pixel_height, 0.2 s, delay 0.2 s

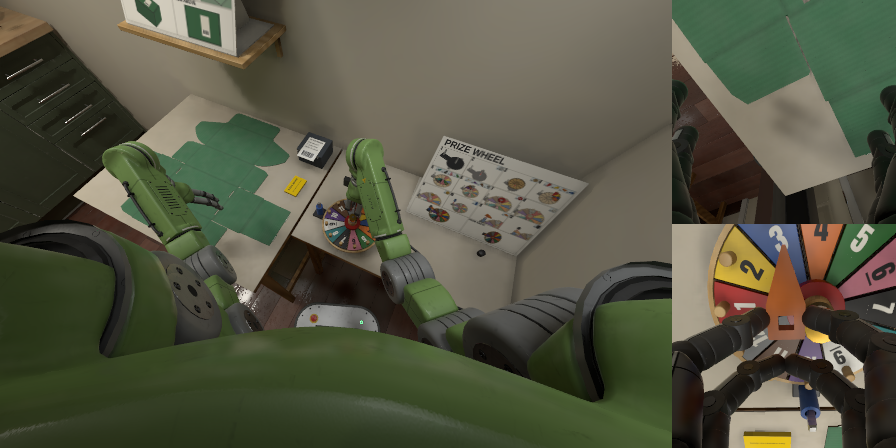R 75 680 392, 1 100 0, -43 0 -90, 21, tips 18 -17 147, 18 20 146, -18 7 143, -18 -6 143. L -455 646 340, 0 100 0, 81 0 58, 126, tips 18 74 147, 18 -74 147, -18 -74 147, -18 74 147. Base. Camera 792, 0 90 43, 100 0 0

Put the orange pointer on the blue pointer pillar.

R328196131500500501485t500512496i500484495m500496498r500504498 L195214146 B500500500
